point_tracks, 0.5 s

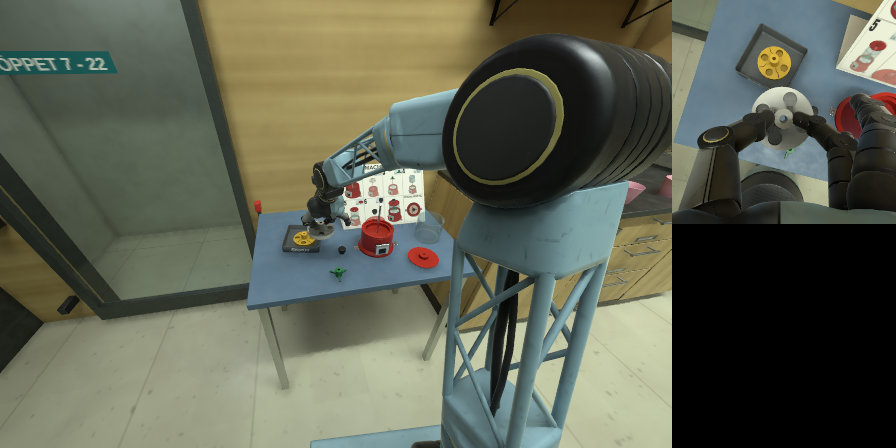R -54 -6 865, -17 44 88, 92 -26 30, 21, tips 0 -24 175, 30 94 176, 0 20 177, -30 95 176. Base. Head -6 35. Camera 702, 0 -81 -58
0: (324.4, 204.4, 0.759)
1: (314.7, 222.7, 0.859)
2: (325.4, 219.8, 0.872)
3: (0.000, -0.024, 0.175)
4: (0.030, 0.094, 0.176)
5: (0.000, 0.020, 0.177)
6: (-0.030, 0.095, 0.176)
base: (0.000, 0.000, 0.000)
head: (-0.096, 0.619)

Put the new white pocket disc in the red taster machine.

0: (357.3, 179.4, 0.762)
1: (345.5, 200.1, 0.863)
2: (351.9, 198.4, 0.872)
3: (0.000, -0.007, 0.168)
5: (0.000, -0.005, 0.166)
